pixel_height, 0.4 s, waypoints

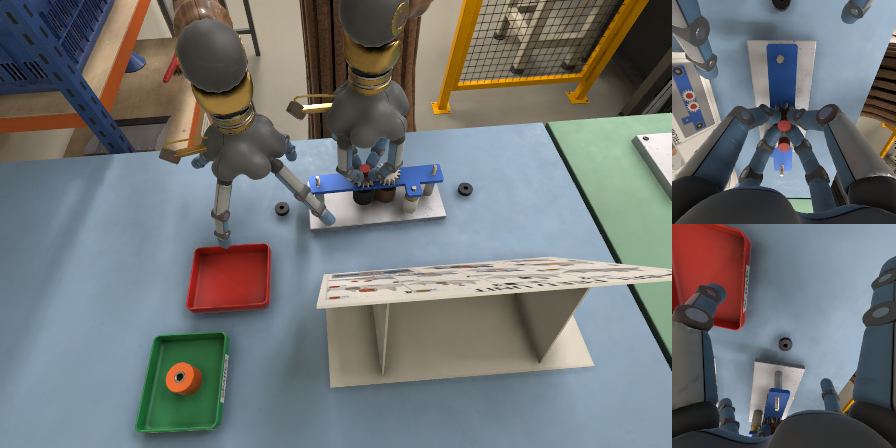R -159 551 408, 0 100 0, 47 0 88, 195, tips 0 -110 179, 143 0 160, 0 110 179, -146 0 157. L 37 519 441, 0 100 -1, -77 0 63, 20, tips 0 20 179, 19 0 179, 0 -19 179, -19 0 179. Base. Camera 630, -3 85 52, 100 3 0

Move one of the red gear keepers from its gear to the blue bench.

R259193079500501500500t500501500i503500498m500500500r500500500 L364166111501500500481t500488494i482500489m500519490r519500490 B500499500
